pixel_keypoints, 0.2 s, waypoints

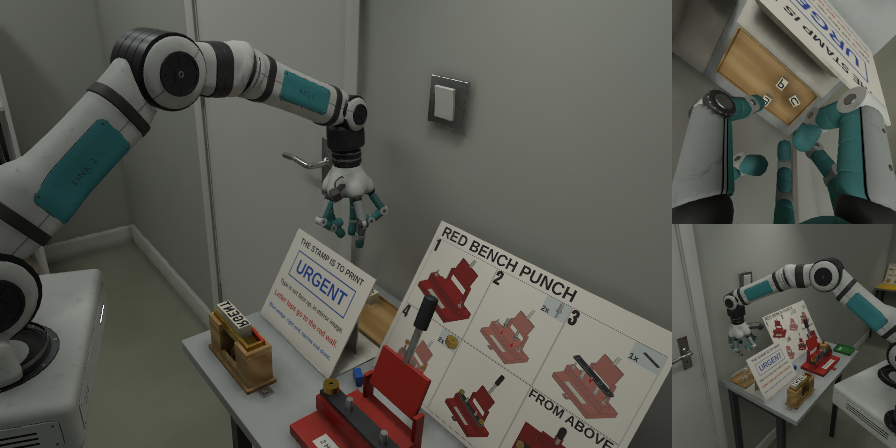R 29 18 1145, 5 93 37, -37 -33 87, 44, tips 0 -49 147, 25 -8 108, 12 16 147, -11 16 147, -24 -8 107. Base. Camera 687, 2 -90 -44

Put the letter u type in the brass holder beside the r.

R514457532519544531511525535t500500500i500500500m500501500r500501501l500500500 B500500500
